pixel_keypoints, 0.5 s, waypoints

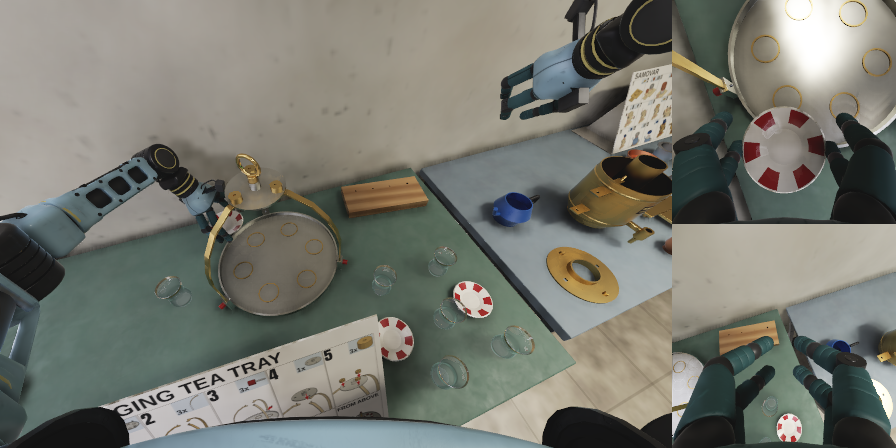R 330 -218 453, 0 -4 100, 100 0 0, 20, tips 19 -18 131, 19 18 131, -19 18 131, -19 -18 131. L -297 -8 698, 42 56 71, -2 79 -61, 108, tips 18 62 131, 19 -62 131, -19 -53 133, -19 54 133. Base. Head 0 52. Camera 634, 0 -61 -79

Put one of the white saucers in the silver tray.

R745260499667320499692319499t500500500i500500500m500500500r500500500 L386466528411535521424479526i500500500m500516502r500484502 B500500500
